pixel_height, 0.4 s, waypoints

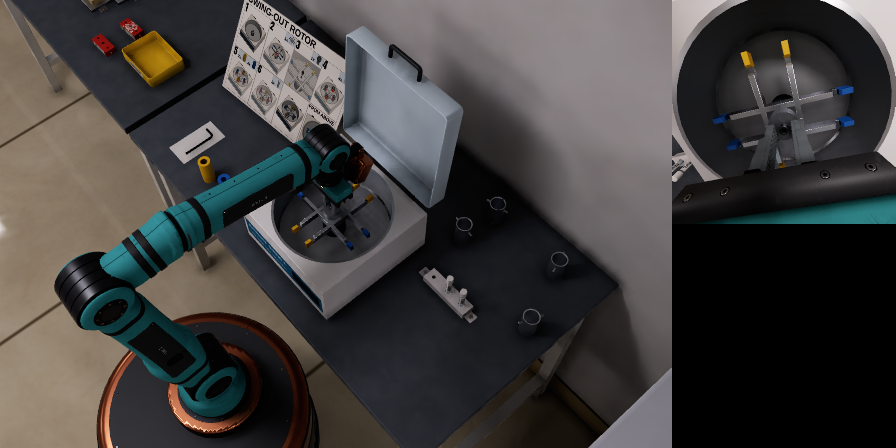R -91 1547 974, 0 100 0, -63 0 78, 21. Base. Camera 1709, -4 86 51, 100 5 0

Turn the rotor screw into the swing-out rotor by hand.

R331204162500384500500
